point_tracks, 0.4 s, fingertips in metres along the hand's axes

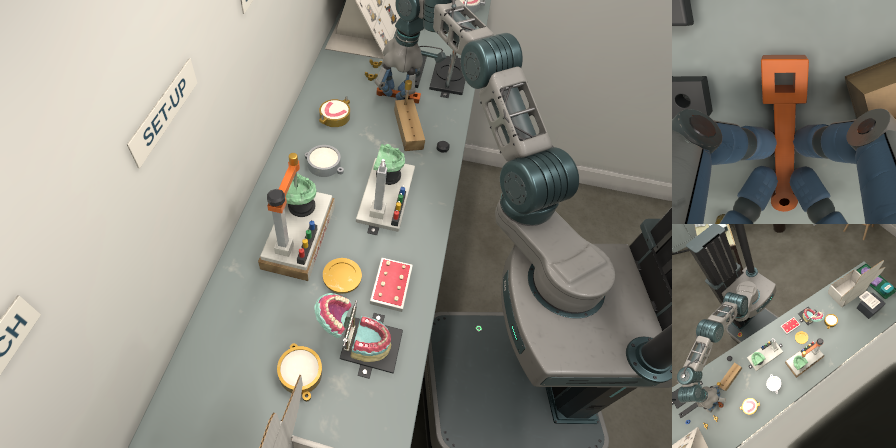R 167 -377 1400, -8 58 81, -87 35 -34, 22, tips 0 -21 154, 23 0 155, 0 20 153, -21 0 154. Base. Camera 947, 0 -58 -82
0: (402.5, 52.3, 1.304)
1: (400.3, 87.0, 1.408)
2: (388.0, 90.9, 1.393)
3 thumb: (0.000, -0.021, 0.154)
4 index: (0.023, 0.000, 0.155)
5 middle: (0.000, 0.020, 0.153)
6 ring: (-0.021, 0.000, 0.154)
base: (0.000, 0.000, 0.000)

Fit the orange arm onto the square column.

0: (402.6, 50.7, 1.300)
1: (401.3, 85.5, 1.405)
2: (387.3, 89.8, 1.389)
3 thumb: (0.000, -0.023, 0.154)
4 index: (0.025, 0.000, 0.155)
5 middle: (0.000, 0.023, 0.154)
6 ring: (-0.023, 0.000, 0.154)
